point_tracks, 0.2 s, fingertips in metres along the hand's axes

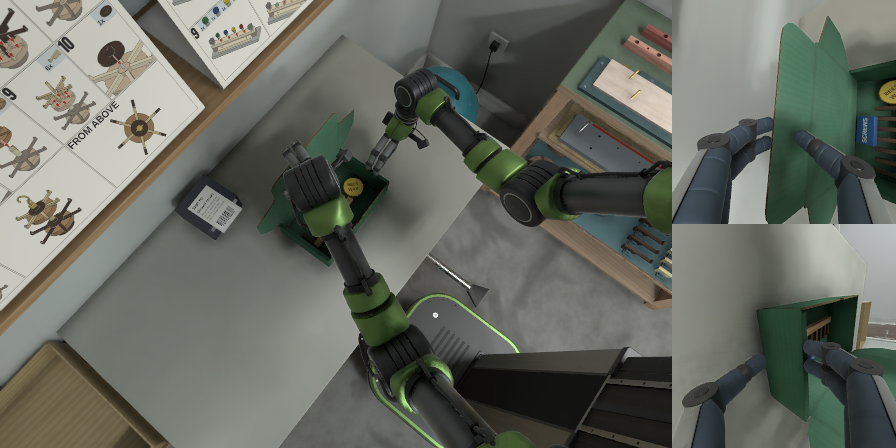R 108 -152 1184, -44 76 48, -41 30 -86, 41, tips 0 -29 146, 12 29 147, -12 29 147. L -73 -137 957, -33 -51 80, 54 59 60, 22, tips 0 20 146, 12 -19 147, -12 -19 147. Base. Camera 1159, -1 -28 -96
0: (400.2, 124.4, 1.127)
1: (380.3, 162.1, 1.210)
2: (372.6, 166.6, 1.158)
3 thumb: (0.000, -0.029, 0.146)
4 index: (0.012, 0.029, 0.147)
5 middle: (-0.012, 0.029, 0.147)
10: (317.0, 182.8, 0.862)
11: (305.8, 164.5, 0.970)
12: (294.1, 150.9, 0.945)
13 thumb: (0.000, 0.020, 0.146)
14 index: (0.012, -0.019, 0.147)
15 middle: (-0.012, -0.019, 0.147)
base: (0.000, 0.000, 0.000)

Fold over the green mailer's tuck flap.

0: (400.0, 126.8, 1.136)
1: (379.6, 164.4, 1.215)
2: (373.4, 168.1, 1.173)
4 index: (0.012, 0.028, 0.146)
5 middle: (-0.012, 0.028, 0.147)
10: (317.6, 184.3, 0.868)
11: (305.5, 164.9, 0.974)
12: (295.8, 153.7, 0.953)
13 thumb: (0.000, 0.015, 0.146)
15 middle: (-0.012, -0.014, 0.147)
